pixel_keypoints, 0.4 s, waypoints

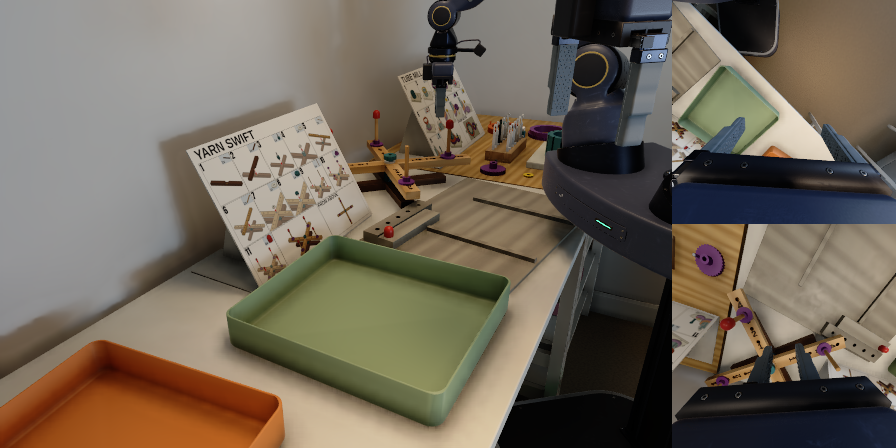R 259 -284 1324, 3 90 43, -12 43 -90, 32. L 254 -107 529, 3 90 42, 16 41 -90, 110. Base. Camera 540, -3 -91 -42

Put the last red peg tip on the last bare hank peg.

R585297421586370424580379424 L774146500 B500500500
